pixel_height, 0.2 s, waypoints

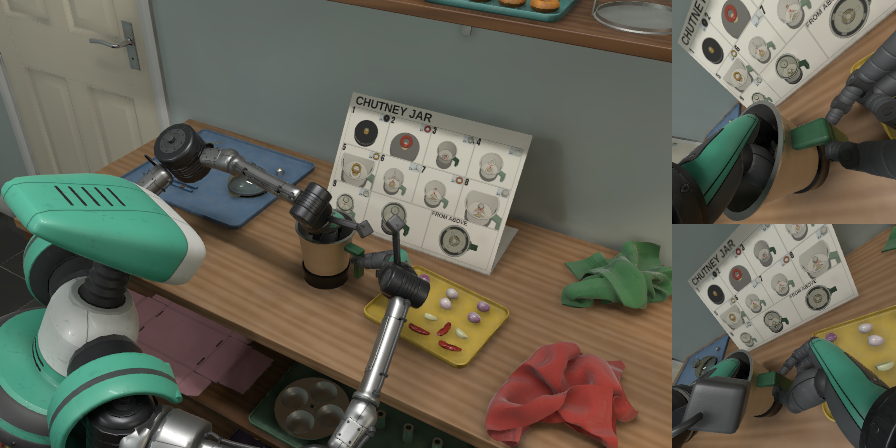R 49 785 976, -69 41 60, 72 28 63, 9, tips 15 30 124, 15 63 125, 6 45 63, -10 43 56, -22 42 51. L -24 825 1041, -15 99 6, -37 0 -93, 17, tips 15 -24 124, 15 -67 125, 7 -44 67, -10 -40 60, -21 -40 54. Base. Camera 878, 0 58 81, 100 0 0

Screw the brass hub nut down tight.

R362258093500500500491t501512497i502489497m500500500r500500500l501499500 L325253053499567500485t500488497i501511497m500500496r500499498l500499497 B500500500
